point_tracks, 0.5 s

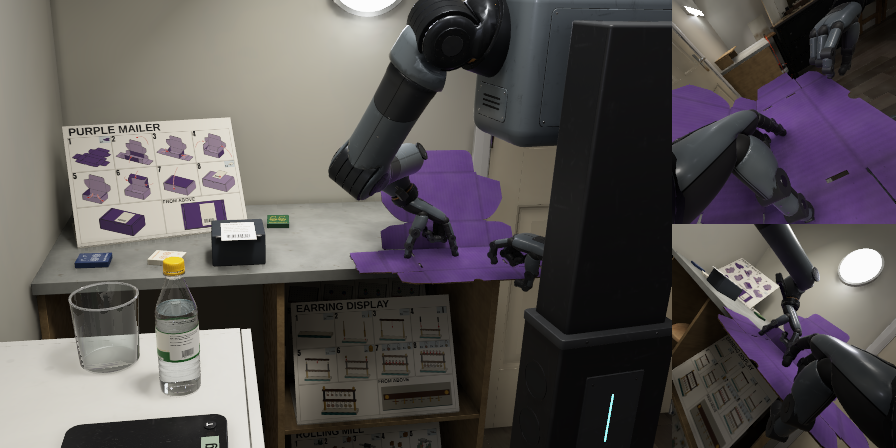R 371 106 1522, -36 68 65, -55 -71 44, 34, tips 17 12 111, 27 80 113, 6 44 75, -13 40 67. L 226 65 1648, 2 98 19, -97 6 -24, 70, tips 20 13 121, 29 -102 125, 6 -44 75, -13 -40 67. Base. Camera 1457, 2 -95 -33
0: (534.7, 235.0, 1.444)
1: (513.1, 280.7, 1.510)
2: (497.0, 262.5, 1.534)
3: (0.017, 0.012, 0.111)
4: (0.027, 0.080, 0.113)
5: (0.006, 0.044, 0.075)
6: (-0.013, 0.040, 0.067)
10: (431.2, 200.3, 1.625)
11: (412.8, 251.8, 1.637)
12: (448.3, 249.0, 1.659)
13: (0.020, 0.013, 0.121)
14: (0.029, -0.102, 0.125)
15: (0.006, -0.044, 0.075)
16: (-0.013, -0.040, 0.067)
base: (0.000, 0.000, 0.000)

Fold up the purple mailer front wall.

0: (525.0, 242.1, 1.457)
1: (503.1, 286.5, 1.524)
2: (487.5, 267.9, 1.547)
3: (0.017, 0.012, 0.112)
6: (-0.013, 0.041, 0.067)
10: (428.3, 205.3, 1.634)
11: (414.2, 256.9, 1.640)
12: (443.5, 254.4, 1.660)
13: (0.020, 0.008, 0.122)
14: (0.027, -0.091, 0.127)
15: (0.006, -0.044, 0.076)
